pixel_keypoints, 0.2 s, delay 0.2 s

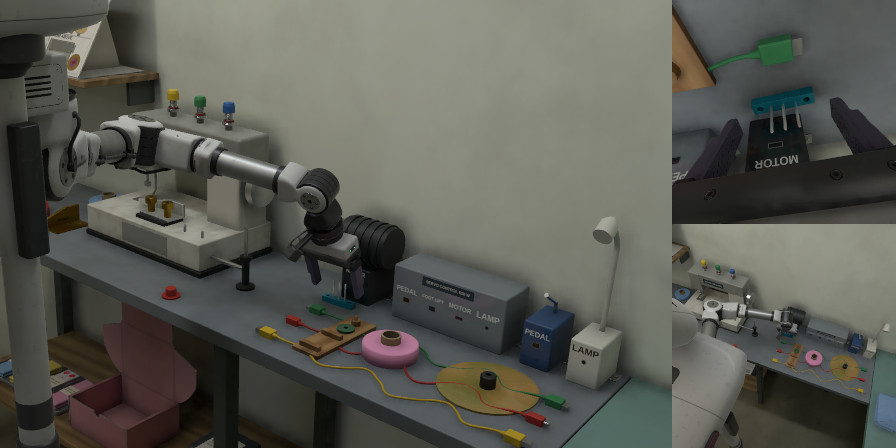R 2 119 1681, 16 80 57, -81 -23 54, 92. Base. Camera 708, 5 -94 -33

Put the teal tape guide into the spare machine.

R492536508523618510481596507
